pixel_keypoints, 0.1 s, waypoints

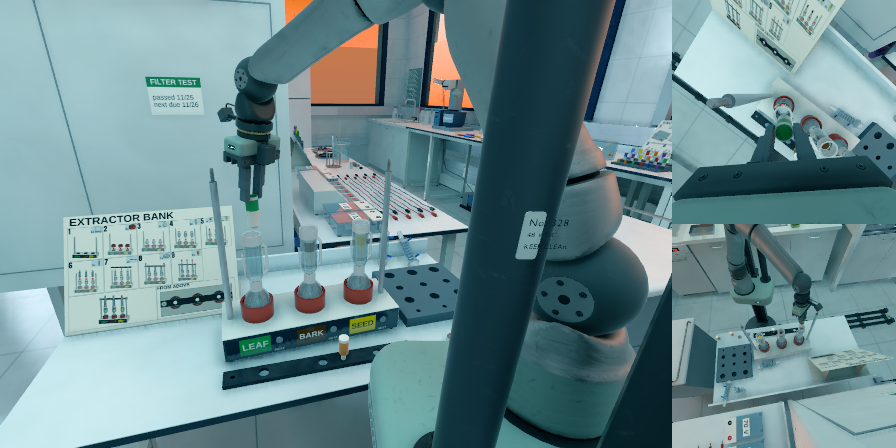R -178 -63 696, -16 89 44, 51 -31 80, 26. Base. Camera 569, 1 -93 -36

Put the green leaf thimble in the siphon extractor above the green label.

R415374502408460517414456488 B500500500
